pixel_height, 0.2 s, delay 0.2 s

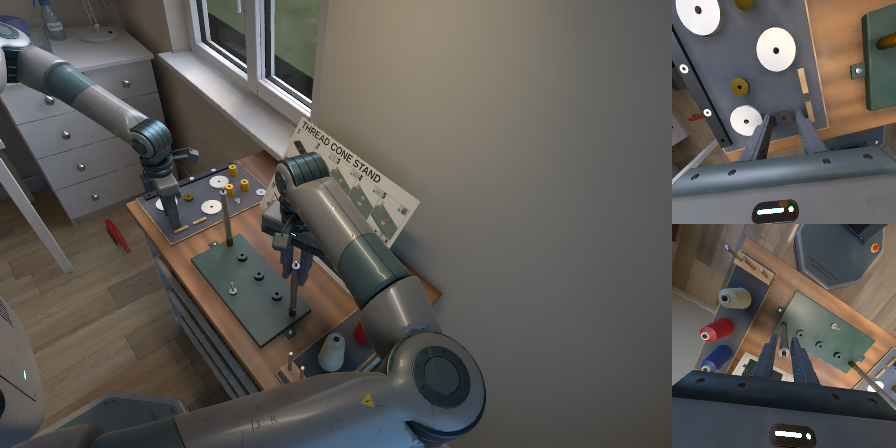R -6 624 442, 0 100 0, -91 0 42, 25. L -362 777 714, 0 100 0, 58 0 -82, 43. Base. Camera 798, 9 72 69, 99 -13 0

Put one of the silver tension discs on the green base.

R294274175500374500500 L172216021500500500457 B500500500
